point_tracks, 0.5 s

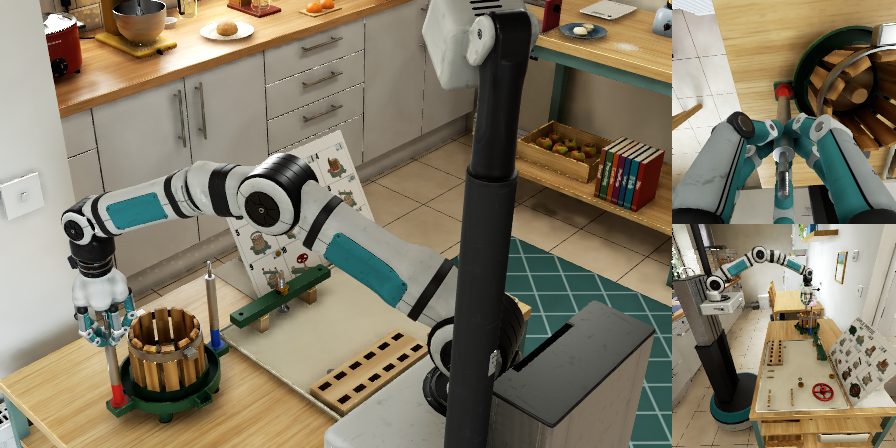R -428 209 1654, 0 86 52, 97 13 -21, 15, tips 0 -15 145, 14 -5 146, 9 13 146, -10 13 146, -15 -5 146. Base. Camera 1251, 0 -85 -52
0: (97.8, 281.7, 1.592)
1: (98.3, 332.8, 1.658)
2: (115.4, 335.7, 1.651)
3: (0.000, -0.015, 0.145)
4: (0.014, -0.005, 0.146)
5: (0.009, 0.013, 0.146)
6: (-0.010, 0.013, 0.146)
7: (-0.015, -0.005, 0.146)
base: (0.000, 0.000, 0.000)

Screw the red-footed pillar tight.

0: (97.8, 281.3, 1.592)
1: (97.0, 333.6, 1.655)
2: (116.9, 334.1, 1.654)
3: (0.000, -0.016, 0.146)
4: (0.015, -0.006, 0.146)
5: (0.010, 0.013, 0.146)
6: (-0.010, 0.014, 0.145)
7: (-0.016, -0.005, 0.146)
